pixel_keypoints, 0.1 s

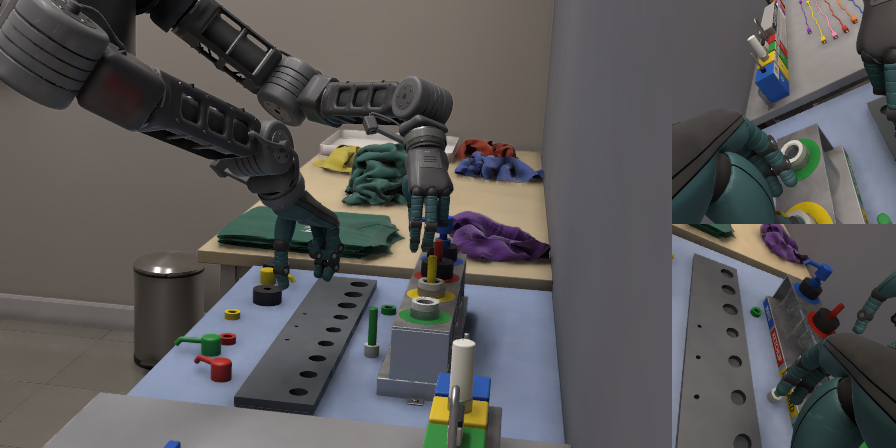R -46 74 1469, -3 97 23, 70 -14 70, 62, tips 15 8 125, 24 86 125, 6 86 125, -10 40 66. L 122 24 1527, -5 98 20, -12 -20 97, 26, tips 15 -27 124, 24 -67 126, 6 -67 125, -10 -40 65. Base. Camera 559, 4 -97 -23

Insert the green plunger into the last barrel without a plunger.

R467456501445585501483570500t500500500i500500500m500500500r500500500 L567426505562538506563549506t500500500i501499500m500500500r500500500 B500500500
